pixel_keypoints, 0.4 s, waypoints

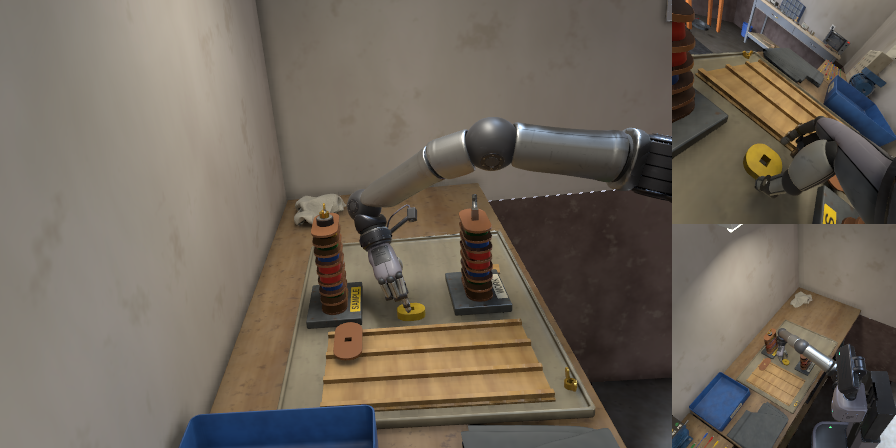R 136 146 1121, 40 85 34, -2 38 -92, 35, tips 13 6 105, 13 71 105, 5 37 62, -8 34 55. Base. Camera 622, -11 -92 -38

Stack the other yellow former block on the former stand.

R547551510568617507569636512t500502500i500496500m500500500r500500499 B500500500
